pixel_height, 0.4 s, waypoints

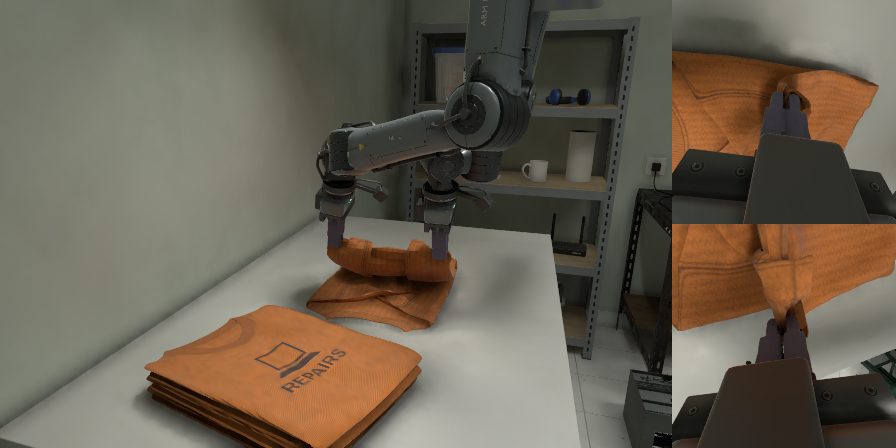R 216 342 1050, 9 96 27, 32 -29 90, 7. L 1 342 1125, -5 94 33, 32 -29 90, 4. Base. Camera 459, 0 26 97, 100 -1 0

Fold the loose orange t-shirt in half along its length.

R439250116499500501501 L335239117499500501502 B500501500
